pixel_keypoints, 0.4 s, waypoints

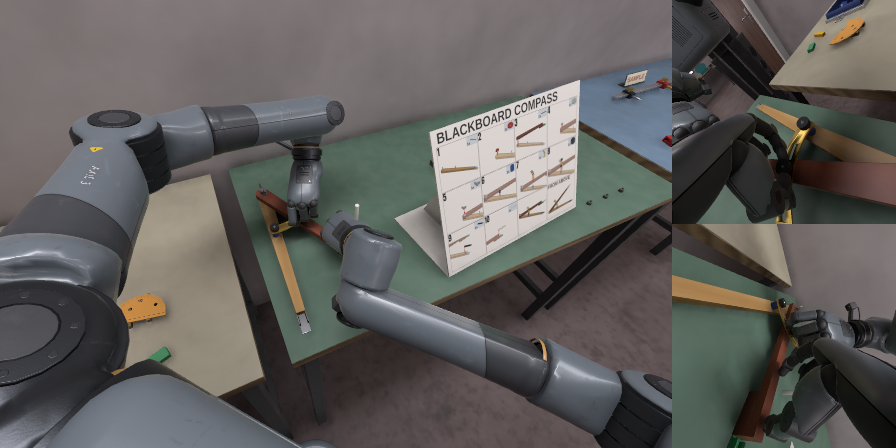R 32 44 654, 34 24 91, -69 -59 42, 35, tips 17 11 123, 27 82 125, 6 44 75, -13 40 67. L -79 -14 727, 2 66 75, 4 -75 66, 5, tips 16 -30 107, 25 -58 109, 6 -45 63, -14 -43 57. Base. Head 25 49. Camera 569, 0 -66 -75

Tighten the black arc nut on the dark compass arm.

R496516518524545517507524513t507501501i500501500m500500500r500500500 L459431500466487496462495504t501496498i500504498m500500500r500500500 B500500500
